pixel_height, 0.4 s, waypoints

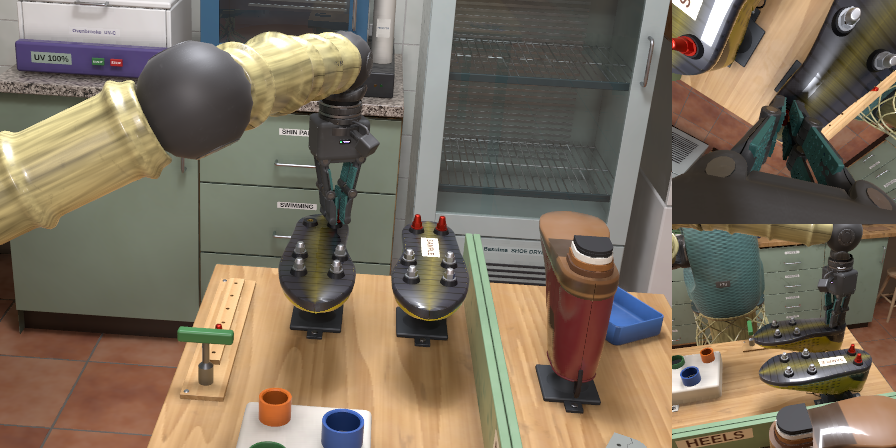R 28 584 1395, 0 100 0, -95 0 -31, 9. Camera 763, 2 40 92, 100 -5 0

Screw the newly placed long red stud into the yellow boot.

R335206182500487500515
